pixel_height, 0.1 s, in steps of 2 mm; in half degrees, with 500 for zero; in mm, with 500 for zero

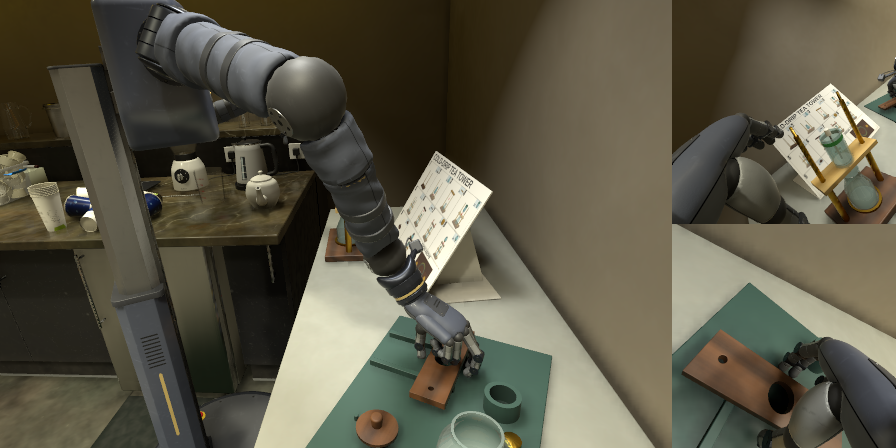R 160 501 570, 0 100 0, 86 0 -51, 69, tips 15 5 124, 24 88 125, 6 89 126, -10 40 66, -22 39 60. L -139 192 1297, 39 83 -40, -74 54 39, 96, tips 15 12 123, 21 -106 124, 4 -106 125, -13 -107 122, -28 -104 102. Camera 1383, -3 37 93, 100 7 0

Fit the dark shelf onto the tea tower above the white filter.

R444358441500500500492t500504500i500496500m500496500r500500500l500500500 L296130595
